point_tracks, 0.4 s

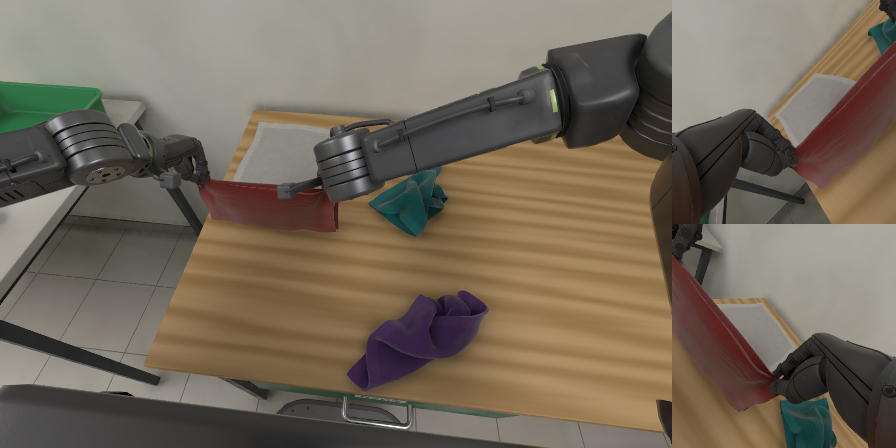R -14 -66 550, -1 47 88, -14 -87 47, 2, tips 14 28 105, 19 44 106, 3 43 107, -11 38 102, -23 40 92. L -245 -85 564, 3 48 88, -27 85 -45, 0, tips 15 -32 105, 19 -43 106, 3 -43 105, -10 -39 103, -24 -40 92. Base. Head 6 55. Camera 1369, 0 -57 -82
0: (326.7, 137.7, 0.444)
1: (328.1, 191.2, 0.545)
2: (326.5, 181.0, 0.555)
3: (0.014, 0.028, 0.105)
4: (0.019, 0.044, 0.106)
5: (0.003, 0.043, 0.107)
6: (-0.011, 0.038, 0.102)
7: (-0.023, 0.040, 0.092)
10: (166.6, 127.1, 0.459)
11: (197.8, 180.8, 0.559)
12: (202.9, 172.3, 0.568)
13: (0.015, -0.032, 0.105)
14: (0.019, -0.043, 0.106)
15: (0.003, -0.043, 0.105)
16: (-0.010, -0.039, 0.103)
17: (-0.024, -0.040, 0.092)
base: (0.000, 0.000, 0.000)
head: (0.104, 0.960)

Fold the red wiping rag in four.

0: (330.2, 129.8, 0.458)
1: (330.3, 180.3, 0.562)
2: (328.8, 171.1, 0.570)
3: (0.019, 0.070, 0.079)
4: (0.014, 0.017, 0.091)
5: (0.005, 0.028, 0.098)
10: (170.7, 119.6, 0.471)
11: (202.2, 170.4, 0.575)
12: (206.9, 161.8, 0.583)
13: (0.019, -0.072, 0.079)
14: (0.014, -0.018, 0.092)
15: (0.004, -0.032, 0.099)
16: (-0.010, -0.039, 0.102)
17: (-0.024, -0.039, 0.092)
